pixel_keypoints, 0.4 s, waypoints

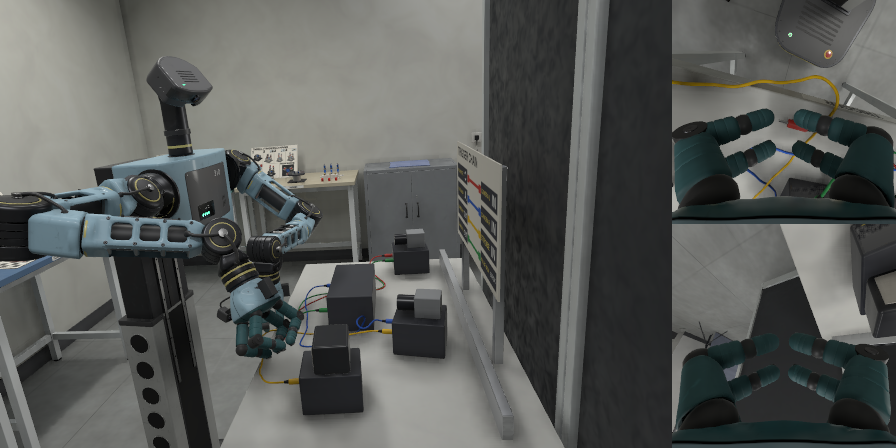R -86 217 730, 51 85 -15, 52 -16 84, 8, tips 19 -12 109, 19 12 109, -19 12 109, -19 -12 109. L -158 275 1143, 8 97 24, -15 -23 96, 16, tips 19 16 109, 19 -16 110, -19 -16 109, -19 16 109. Base. Camera 1434, -8 -96 -26

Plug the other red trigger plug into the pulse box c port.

R412600500441701497453688503t500500500i500500500m500501501r500500501 L435589510443649506436656516t500500501i500500500m500499500r500500500 B500500500
